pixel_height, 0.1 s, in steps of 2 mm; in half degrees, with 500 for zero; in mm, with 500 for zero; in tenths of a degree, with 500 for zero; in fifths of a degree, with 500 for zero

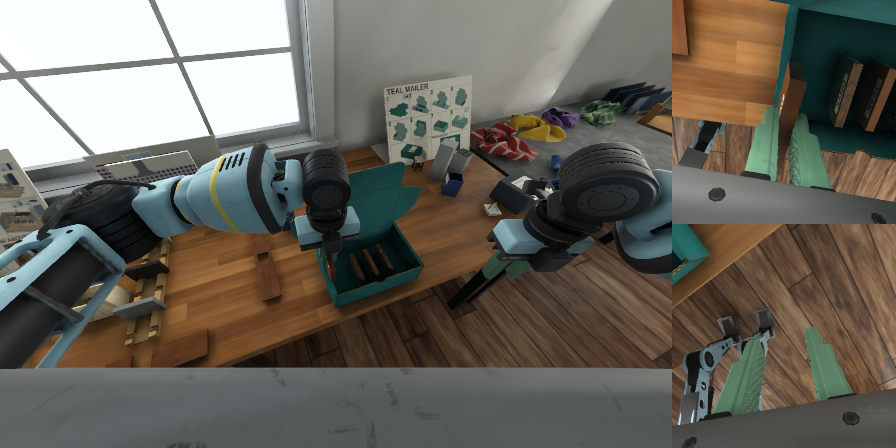R 307 375 201, 1 100 -1, 100 -1 0, 34. L -17 421 260, -1 100 -1, 96 1 27, 10. Base. Head 0 50. Camera 1361, 0 77 64, 100 0 0

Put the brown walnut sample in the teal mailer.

R500270493500500500500 L340259454500491500490 B500500500
